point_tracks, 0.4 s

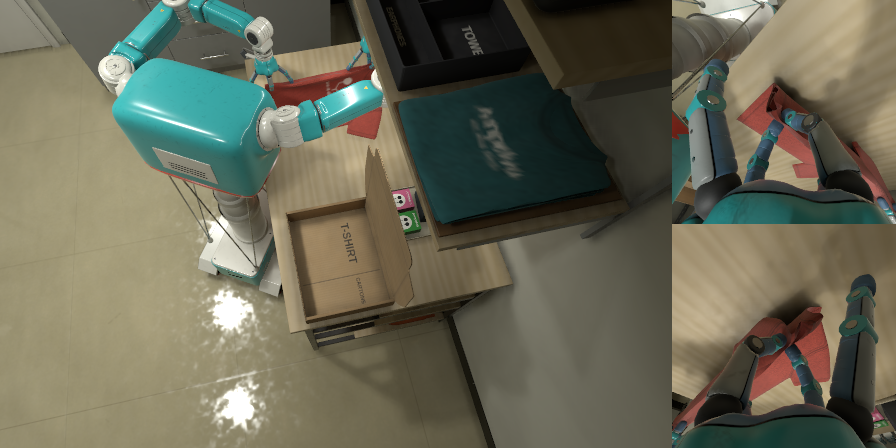R 127 -595 1467, 0 41 91, 29 87 -39, 2, tips 0 -5 123, 85 0 118, 0 11 123, -85 0 118. L -235 -497 1423, 3 48 87, -29 -83 47, 1, tips 0 6 124, 75 0 122, 0 -9 124, -76 0 121. Base. Camera 1226, 0 -39 -92
0: (372.0, 35.8, 1.358)
1: (368.2, 60.7, 1.472)
2: (370.2, 65.0, 1.463)
3: (0.000, -0.005, 0.123)
4: (0.085, 0.000, 0.118)
5: (0.000, 0.011, 0.123)
6: (-0.085, 0.000, 0.118)
10: (263.6, 56.7, 1.318)
11: (269.2, 83.2, 1.428)
12: (270.4, 87.0, 1.418)
13: (0.000, 0.006, 0.124)
14: (0.075, 0.000, 0.122)
15: (0.000, -0.009, 0.124)
16: (-0.076, 0.000, 0.121)
base: (0.000, 0.000, 0.000)

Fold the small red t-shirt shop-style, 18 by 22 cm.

0: (369.9, 36.1, 1.379)
1: (366.4, 60.7, 1.493)
2: (368.1, 64.5, 1.486)
3: (0.000, 0.017, 0.106)
5: (0.000, -0.023, 0.097)
10: (263.2, 56.9, 1.340)
11: (268.7, 83.0, 1.450)
12: (269.9, 86.6, 1.441)
13: (0.000, -0.021, 0.105)
15: (0.000, 0.026, 0.095)
